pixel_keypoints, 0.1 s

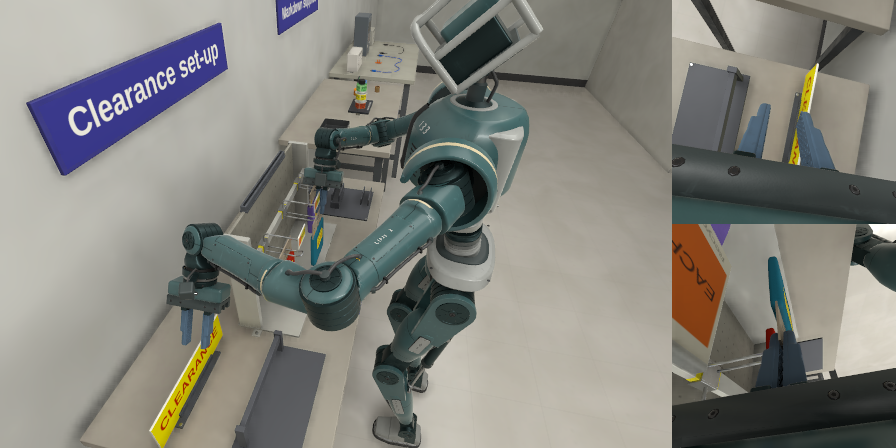R -48 -44 1129, -11 96 25, 98 15 -14, 2. L -283 233 756, -12 98 15, -98 -14 14, 30. Base. Camera 900, 3 -79 -62

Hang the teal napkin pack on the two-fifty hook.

R481418504473476504483478503 L364586500 B500500500
